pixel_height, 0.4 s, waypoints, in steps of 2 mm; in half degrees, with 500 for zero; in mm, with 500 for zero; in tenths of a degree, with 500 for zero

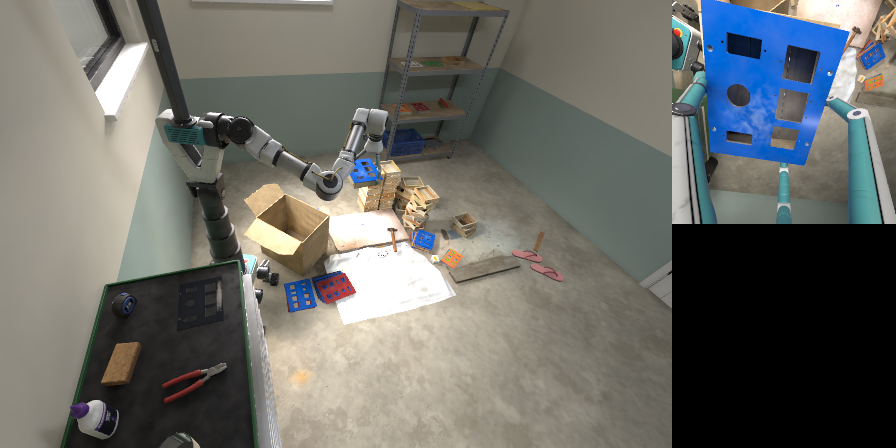R 218 850 1187, 1 100 0, 100 -1 -5, 145, tips 0 -118 190, 46 30 205, -55 31 200. Base. Camera 1911, 5 71 70, 100 -7 0

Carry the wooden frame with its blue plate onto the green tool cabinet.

R368175530500500501485t500514507i487481499m503498500 B502497428
